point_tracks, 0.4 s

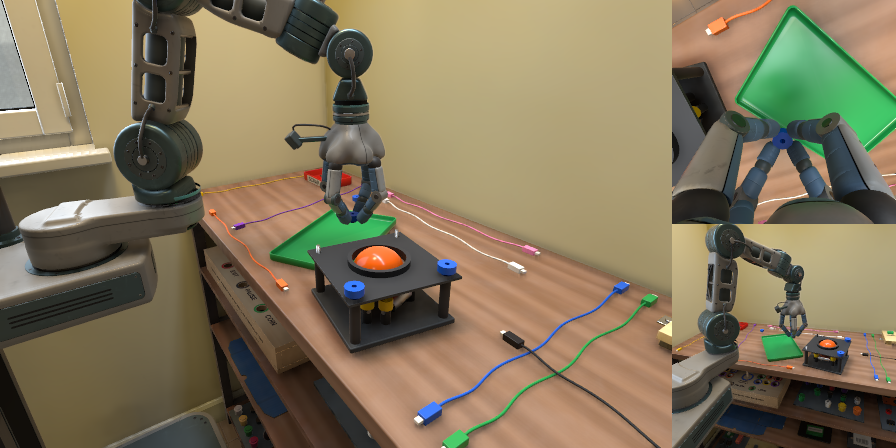R 29 -22 722, 3 92 39, 60 -33 73, 20, tips 0 -20 156, 18 0 157, 0 18 157, -21 0 157. Base. Camera 345, -3 -92 -38
0: (350.4, 144.2, 0.676)
1: (344.9, 214.4, 0.708)
2: (357.5, 207.6, 0.736)
3: (0.000, -0.020, 0.156)
4: (0.018, 0.000, 0.157)
5: (0.000, 0.018, 0.157)
6: (-0.021, 0.000, 0.157)
base: (0.000, 0.000, 0.000)

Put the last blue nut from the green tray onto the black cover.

0: (365.4, 136.5, 0.639)
1: (366.1, 209.9, 0.674)
2: (365.7, 204.7, 0.697)
3: (0.000, -0.012, 0.153)
4: (0.005, 0.000, 0.151)
5: (0.000, 0.005, 0.150)
6: (-0.007, 0.000, 0.150)
